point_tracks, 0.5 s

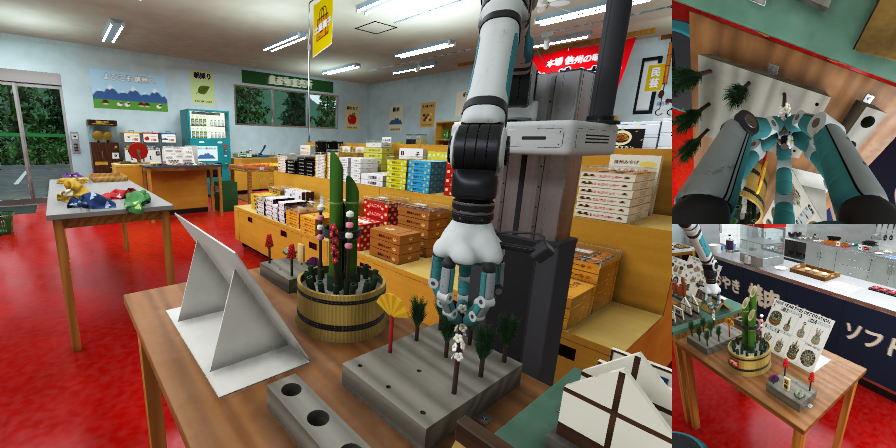R 200 139 582, -1 98 22, -100 -1 -1, 16, tips 0 -15 146, 15 -5 147, 10 13 146, -9 13 147, -14 -5 147. Base. Camera 1190, 2 -98 -22
0: (468.7, 237.7, 0.556)
1: (472.7, 311.1, 0.583)
2: (450.4, 310.9, 0.582)
3: (0.000, -0.015, 0.146)
4: (0.015, -0.005, 0.147)
5: (0.010, 0.013, 0.146)
6: (-0.009, 0.013, 0.147)
7: (-0.014, -0.005, 0.147)
base: (0.000, 0.000, 0.000)

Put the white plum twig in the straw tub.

0: (470.1, 227.1, 0.552)
1: (469.3, 301.4, 0.579)
2: (456.3, 301.3, 0.578)
3: (0.000, -0.001, 0.138)
4: (-0.005, 0.002, 0.133)
5: (-0.003, -0.004, 0.132)
6: (0.004, -0.005, 0.133)
7: (0.006, 0.002, 0.133)
